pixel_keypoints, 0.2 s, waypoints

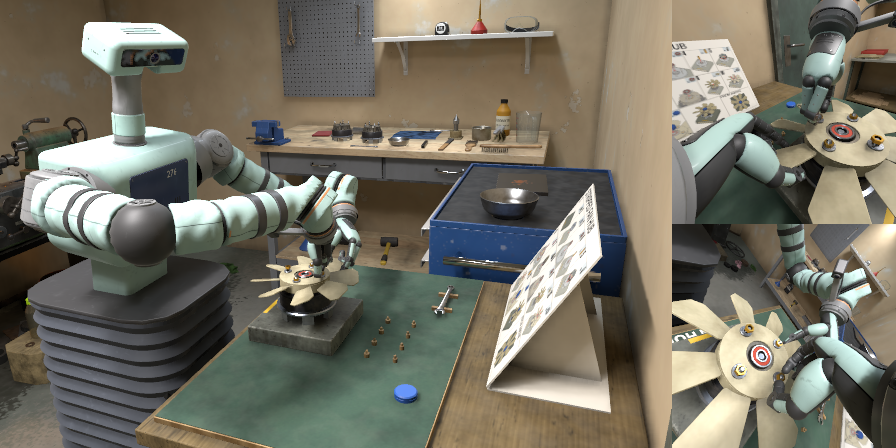R -28 100 1091, 5 95 31, 18 -31 93, 6, tips 15 26 90, 15 53 91, 6 37 60. L -4 92 1165, -43 89 -18, -70 -20 68, 20, tips 13 -16 105, 12 -62 106, 5 -36 62. Base. Camera 583, -4 -95 -32

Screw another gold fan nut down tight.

R483487501485576504485570499t500504500i501495500m499500502 L521489500492560499503566503t500499500i500502500m500500498 B500500500
